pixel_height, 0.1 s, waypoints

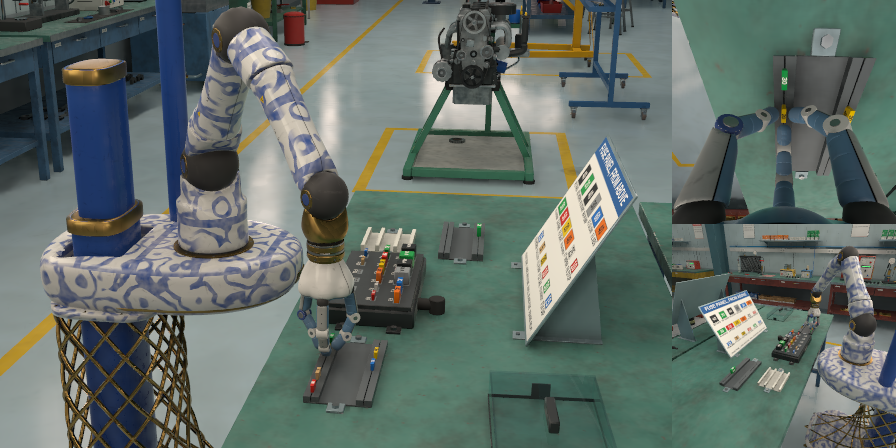R -19 673 1399, 1 100 0, 78 0 -62, 14, tips 0 -15 147, 13 8 146, -13 8 147. Base. Camera 705, 0 32 95, 100 1 0

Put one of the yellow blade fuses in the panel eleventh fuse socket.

R326345028500500500493t500504498i496498498m504497498 B500500500
